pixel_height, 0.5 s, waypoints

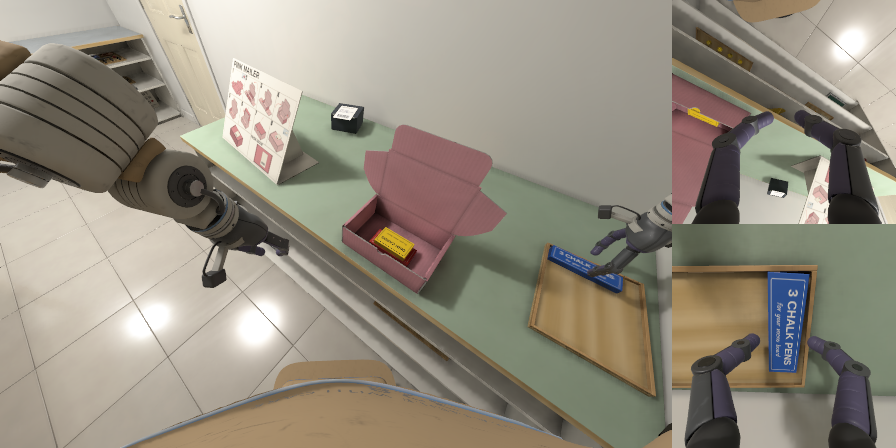R 621 472 268, 0 100 0, 64 0 77, 56, tips 0 -37 146, 0 36 146. L -131 371 233, 18 95 25, -98 15 11, 24, tips 0 21 146, 0 -20 147. Base. Head -2 51. Camera 523, 0 78 63, 100 0 0

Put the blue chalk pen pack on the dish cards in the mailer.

R586267027501501500501t500501500i500500500 L268250152500500500501t500500500i500500500 B500500500
